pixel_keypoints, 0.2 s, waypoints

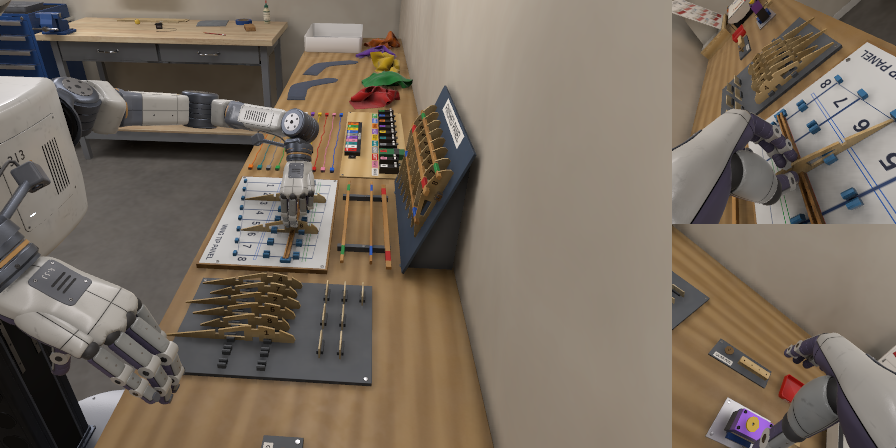R -221 145 481, -1 85 53, 100 4 -6, 96, tips 15 -12 123, 21 106 124, 4 106 125, -13 107 122, -28 104 102. L -104 -10 1138, 1 87 49, 5 -49 87, 9, tips 15 -35 124, 24 -59 125, 7 -59 125, -10 -40 64, -21 -39 57. Base. Camera 646, 1 -84 -54

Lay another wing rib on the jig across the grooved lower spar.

R248573499 L452408484455476482454483487t500500500i500500500m500500500r500500502l500500502 B500500500
